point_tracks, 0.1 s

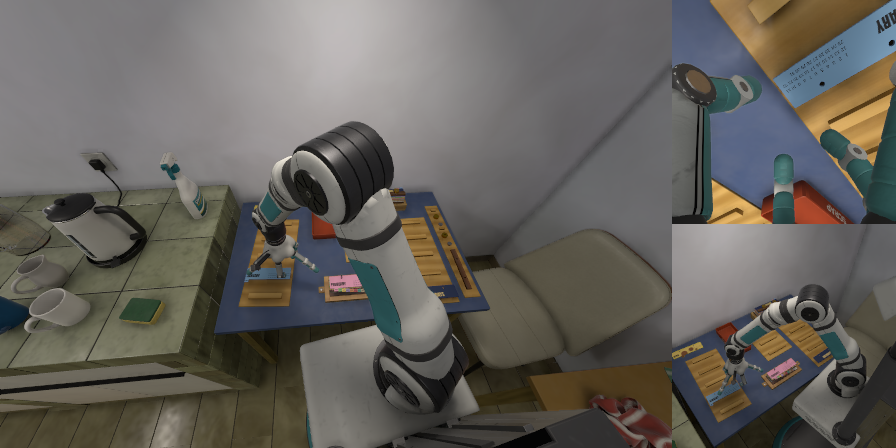R -180 141 843, 1 64 77, -3 -77 64, 64, tips 0 -40 146, 113 -37 129, 23 32 147, -24 32 147, -113 -36 129. Base. Camera 844, 0 -64 -77
0: (277.2, 243.3, 0.751)
1: (282.5, 273.7, 0.816)
2: (285.0, 252.8, 0.870)
3: (0.000, -0.040, 0.146)
4: (0.113, -0.037, 0.129)
5: (0.023, 0.032, 0.147)
6: (-0.024, 0.032, 0.147)
7: (-0.113, -0.036, 0.129)
base: (0.000, 0.000, 0.000)

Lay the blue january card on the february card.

0: (262.8, 243.5, 0.762)
1: (268.9, 273.4, 0.828)
2: (272.4, 252.7, 0.882)
5: (0.024, 0.032, 0.146)
6: (-0.024, 0.031, 0.146)
7: (-0.113, -0.037, 0.129)
